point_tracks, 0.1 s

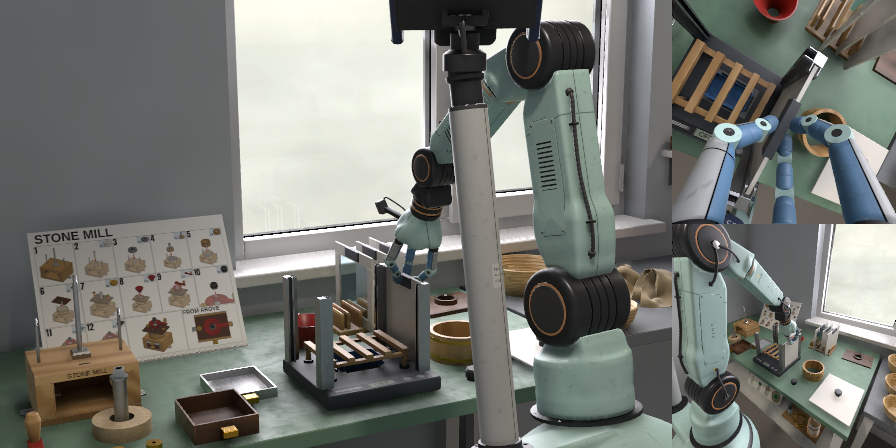R 136 101 1833, -19 82 55, 90 -8 43, 13, tips 0 -15 147, 12 8 146, -12 8 146. Base. Camera 665, -2 -98 -20
0: (419.8, 224.4, 1.767)
1: (397.7, 275.6, 1.826)
2: (412.5, 273.9, 1.840)
3: (0.000, -0.015, 0.147)
4: (0.012, 0.008, 0.146)
5: (-0.012, 0.008, 0.146)
base: (0.000, 0.000, 0.000)

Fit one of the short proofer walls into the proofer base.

0: (420.1, 222.9, 1.766)
1: (397.9, 274.3, 1.824)
2: (413.0, 272.6, 1.838)
3: (0.000, -0.017, 0.148)
4: (0.012, 0.008, 0.147)
5: (-0.012, 0.007, 0.146)
